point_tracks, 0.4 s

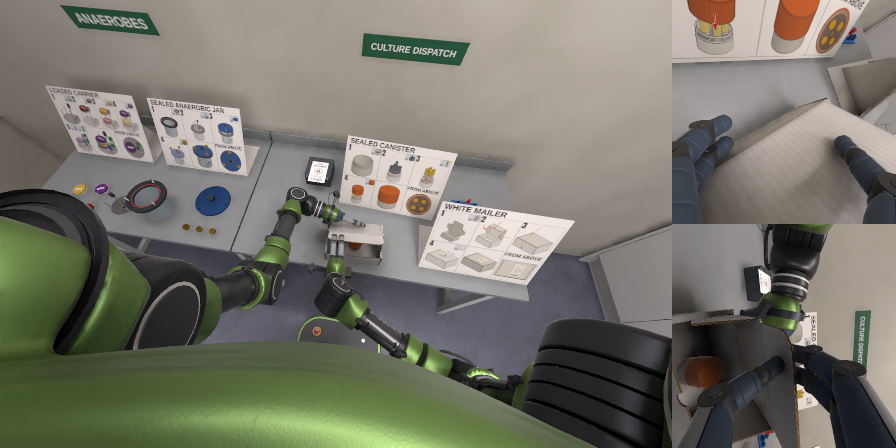R 7 52 801, 6 -77 64, 1 -64 -77, 0, tips 0 -7 144, 12 8 146, -12 8 146. L 59 -14 964, 68 21 70, 64 28 -71, 100, tips 0 59 145, 12 -58 147, -12 -58 147. Base. Camera 1789, 0 -45 -89
0: (334.7, 271.9, 0.725)
1: (336.9, 240.8, 0.809)
2: (337.1, 237.2, 0.793)
3: (0.000, -0.007, 0.144)
4: (0.012, 0.008, 0.146)
5: (-0.012, 0.008, 0.146)
10: (328.5, 212.1, 0.881)
11: (360.9, 223.8, 0.921)
12: (339.9, 215.6, 1.007)
13: (0.000, 0.059, 0.145)
14: (0.012, -0.058, 0.147)
15: (-0.012, -0.058, 0.147)
base: (0.000, 0.000, 0.000)

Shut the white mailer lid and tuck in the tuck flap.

0: (334.4, 281.1, 0.769)
1: (336.8, 246.0, 0.828)
2: (336.8, 244.0, 0.810)
3: (0.000, 0.009, 0.135)
4: (0.012, -0.006, 0.139)
5: (-0.012, -0.006, 0.140)
10: (328.5, 212.1, 0.881)
11: (360.9, 223.8, 0.922)
12: (340.0, 215.6, 1.007)
13: (0.000, 0.059, 0.146)
